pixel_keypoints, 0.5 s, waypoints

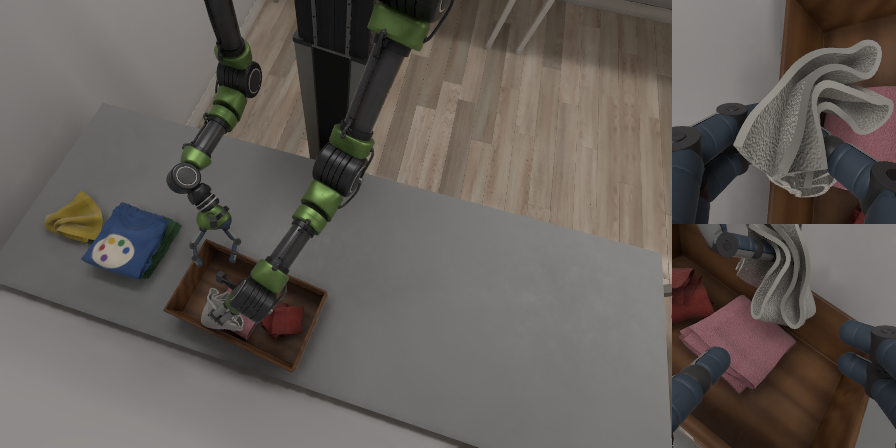R -339 99 883, -1 99 13, -91 5 -42, 70, tips 0 -44 146, 12 43 146, -12 43 146. L -308 233 835, -69 48 54, 31 -48 82, 9, tips 0 15 145, 12 -12 145, -12 -11 145. Base. Camera 1835, 1 -34 -94

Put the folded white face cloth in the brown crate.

R408513563406579498371557505t500491500i500508500m500509500 L408595476386617474381624482t500492496i500505498m500506498 B500500500
